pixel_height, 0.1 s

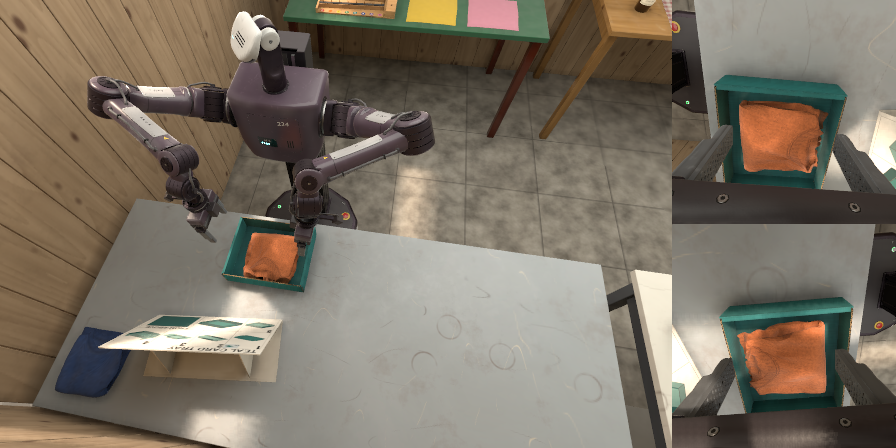R -402 1014 548, 14 99 -3, 16 0 99, 95. L -123 1014 500, -14 99 2, -17 -1 -99, 95. Base. Camera 1231, -2 88 47, 100 3 0

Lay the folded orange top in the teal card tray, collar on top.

R216224216500500500500 L304237216500500500500 B500500500
